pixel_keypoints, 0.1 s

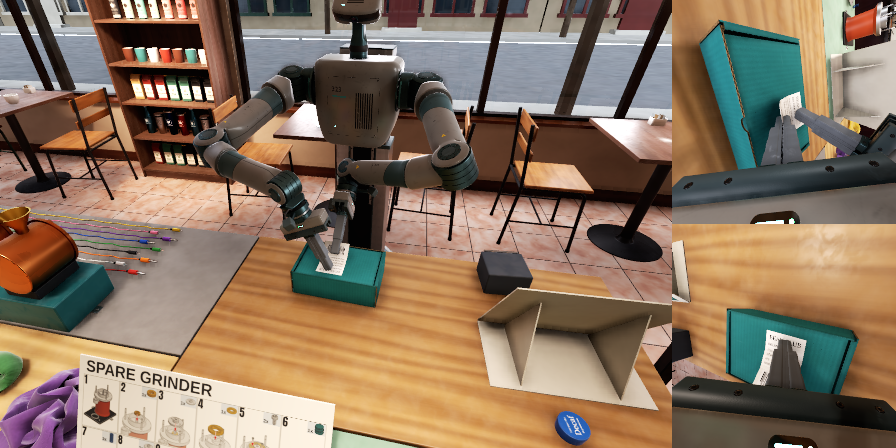R -23 116 1016, 42 81 41, -87 23 43, 0. L -2 79 1064, -19 95 -26, -17 -29 -94, 0. Base. Camera 756, -1 -83 -56

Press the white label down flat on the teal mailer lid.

R472511503494560503488562503 L506480496497535489499538503 B500500500
